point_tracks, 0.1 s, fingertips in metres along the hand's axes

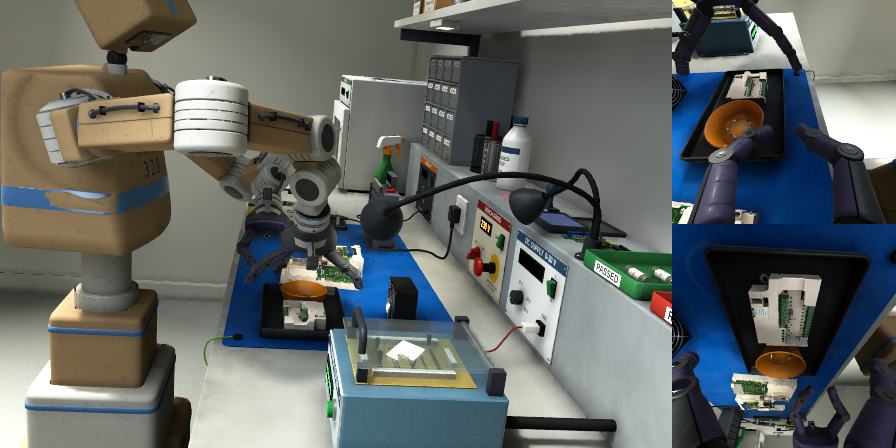R -57 112 1167, -11 77 62, -99 -6 -10, 126, tips 0 -97 130, 0 98 132. L -139 81 1274, 3 73 -68, -99 -6 -10, 24, tips 0 20 146, 0 -20 147. Camera 469, 8 -96 -25
0: (308.8, 234.0, 1.093)
1: (343.7, 286.9, 1.175)
2: (262.6, 283.1, 1.160)
3 thumb: (0.000, -0.097, 0.130)
4 index: (0.000, 0.098, 0.132)
10: (266.7, 220.0, 1.356)
11: (252.7, 263.8, 1.272)
12: (275.2, 265.0, 1.276)
13 thumb: (0.000, 0.020, 0.146)
14 index: (0.000, -0.020, 0.147)

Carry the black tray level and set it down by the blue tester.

0: (308.0, 248.5, 1.103)
1: (342.6, 300.0, 1.185)
2: (262.3, 296.3, 1.170)
3 thumb: (0.000, -0.092, 0.134)
4 index: (0.000, 0.093, 0.135)
10: (266.0, 232.1, 1.352)
11: (252.0, 276.9, 1.268)
12: (274.3, 277.9, 1.272)
